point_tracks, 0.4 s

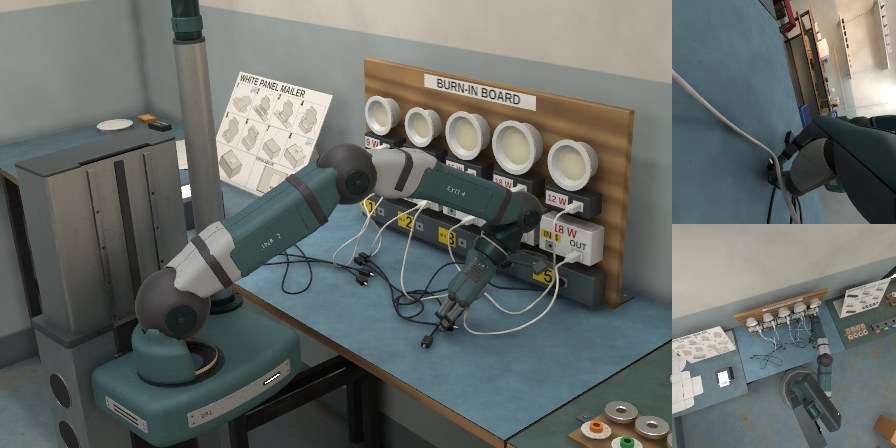R 204 178 1625, -34 73 59, -58 33 -75, 4, tips 15 33 124, 15 61 126, 7 43 73. Base. Camera 802, -5 -92 -38
0: (475.8, 274.6, 1.554)
1: (450.4, 318.0, 1.634)
2: (444.0, 323.4, 1.616)
3: (0.015, 0.033, 0.124)
4: (0.015, 0.061, 0.126)
5: (0.007, 0.043, 0.073)
base: (0.000, 0.000, 0.000)

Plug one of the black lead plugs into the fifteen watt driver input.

0: (471.5, 266.6, 1.539)
1: (445.7, 311.1, 1.618)
2: (440.2, 315.6, 1.603)
3: (0.016, 0.044, 0.121)
4: (0.018, 0.047, 0.122)
5: (0.007, 0.043, 0.069)
